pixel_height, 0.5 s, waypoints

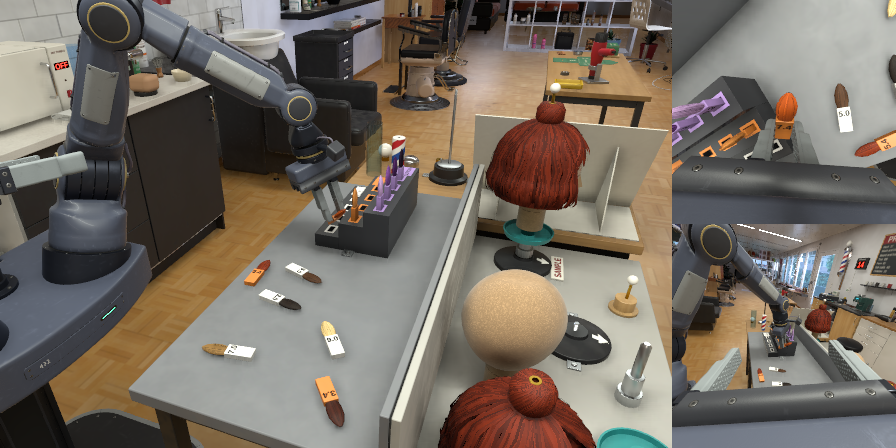R -327 201 524, 62 7 78, 77 -24 -59, 110. L -13 445 878, 28 96 0, -82 25 -51, 21. Base. Camera 559, -1 48 88, 100 2 0

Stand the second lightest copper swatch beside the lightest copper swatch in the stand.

R049163358500500500500 L326177147458472471480 B500500500
